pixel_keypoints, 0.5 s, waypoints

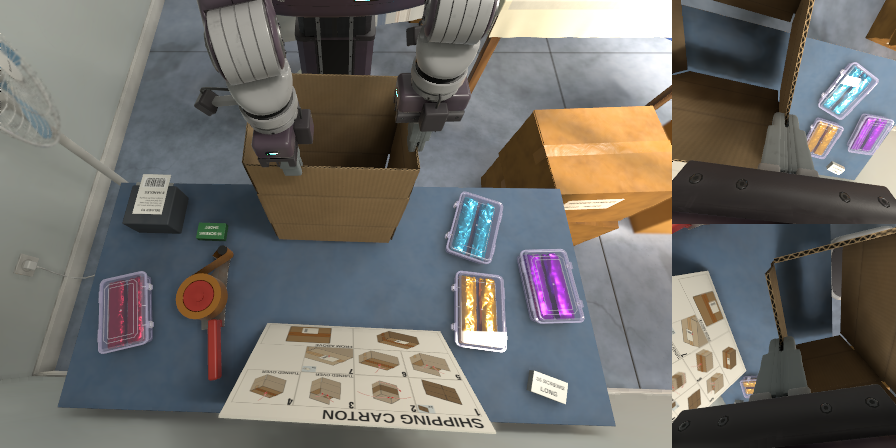R -71 -95 521, 7 36 93, 2 -93 36, 3. L 136 -142 547, 2 40 92, 100 -2 -2, 3. Base. Camera 825, -2 -34 -94

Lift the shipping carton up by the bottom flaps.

R438336499456417501457403498 L597291498584374498574374498 B572508505
